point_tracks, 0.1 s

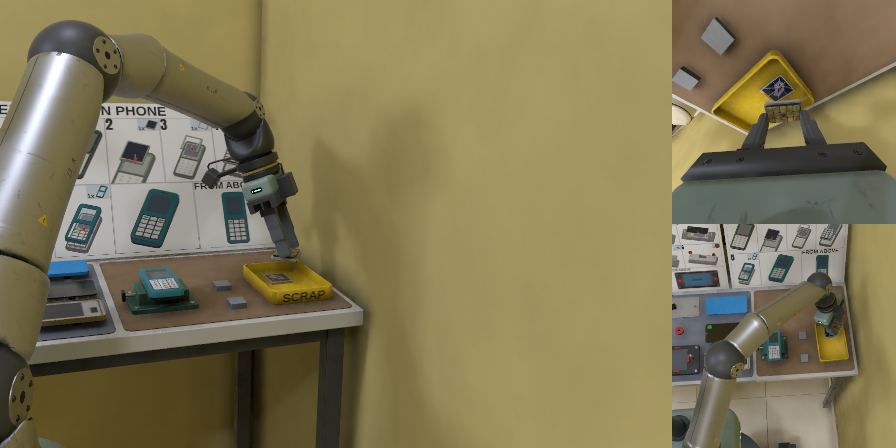R -80 35 1180, 32 93 17, 16 -23 96, 45. Camera 369, 5 -97 -23
0: (261.7, 175.6, 1.160)
1: (282.1, 249.5, 1.148)
2: (290.8, 239.5, 1.211)

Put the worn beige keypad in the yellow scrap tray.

0: (264.8, 181.0, 1.128)
1: (284.0, 256.8, 1.115)
2: (295.9, 248.1, 1.167)
